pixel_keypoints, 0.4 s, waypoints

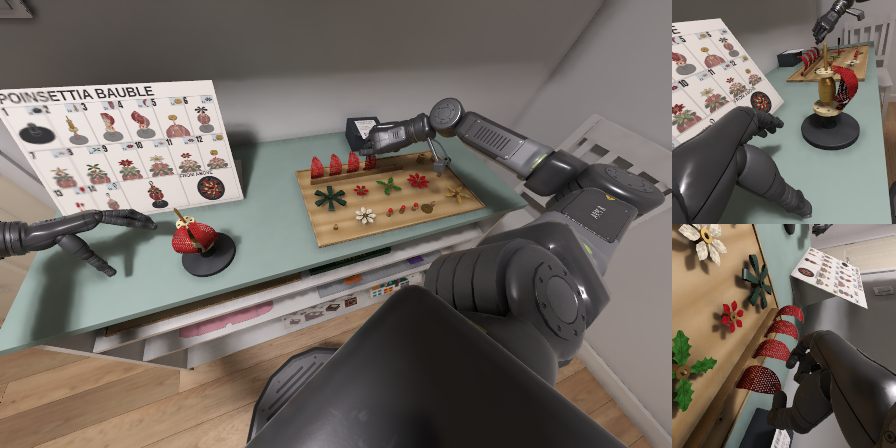R 112 -215 677, -25 -5 97, -95 20 -23, 19, tips 17 23 106, 17 71 108, 6 43 74, -10 40 66, -22 39 59. L -445 51 485, 48 53 70, -48 82 -30, 96, tips 15 12 123, 21 -106 124, 4 -106 125, -13 -107 122, -28 -104 102. Base. Head -43 49. Camera 1309, 7 -60 -80

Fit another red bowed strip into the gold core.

R554376511540393508531395511t500500500i500500500m500500499r500500500l500500499 L221488501274569500315500500 B500500500
